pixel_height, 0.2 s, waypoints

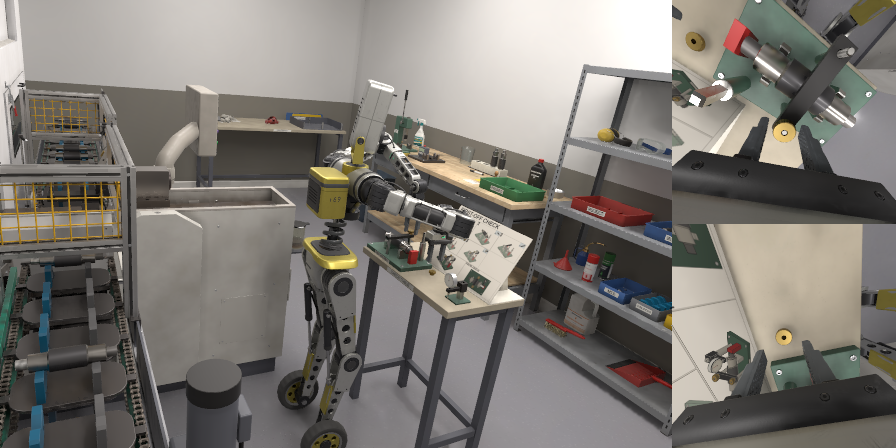R 516 785 1959, -1 100 -1, -89 -1 -45, 50. L 430 735 2139, 0 100 0, -75 0 66, 42. Base. Camera 862, 4 33 94, 99 -12 0

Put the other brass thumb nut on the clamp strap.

R434257077 L410230127500460500500 B500500500
